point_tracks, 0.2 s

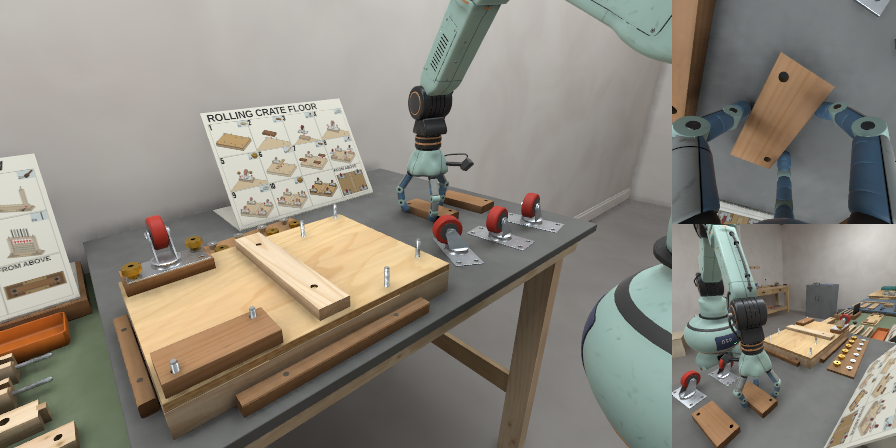R 221 -39 926, 5 92 39, -81 27 -53, 80, tips 0 -51 147, 41 24 147, -40 24 147. Base. Camera 352, -5 -92 -39
0: (426.3, 159.5, 0.880)
1: (437.9, 202.5, 0.953)
2: (410.2, 212.5, 0.900)
3: (0.000, -0.051, 0.147)
4: (0.041, 0.024, 0.147)
5: (-0.040, 0.024, 0.147)
base: (0.000, 0.000, 0.000)

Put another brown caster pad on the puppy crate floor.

0: (426.4, 159.5, 0.880)
1: (435.1, 203.5, 0.947)
2: (413.4, 211.4, 0.906)
3: (0.000, -0.039, 0.145)
4: (0.031, 0.018, 0.145)
5: (-0.030, 0.018, 0.145)
